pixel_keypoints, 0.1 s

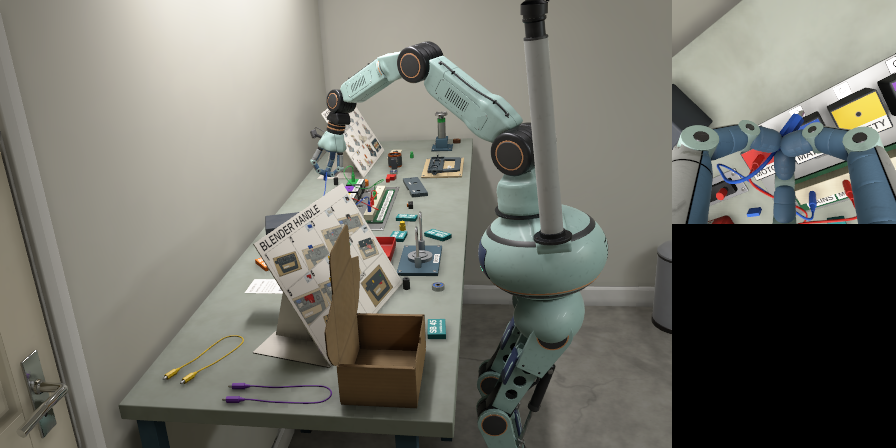R -33 -162 2270, -20 91 35, 93 7 35, 2, tips 0 -11 133, 6 3 130, -8 5 133. Base. Camera 1629, -9 -94 -34

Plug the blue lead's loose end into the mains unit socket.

R499371504490424499493424497t500504497i497499499m506494494 B500500500
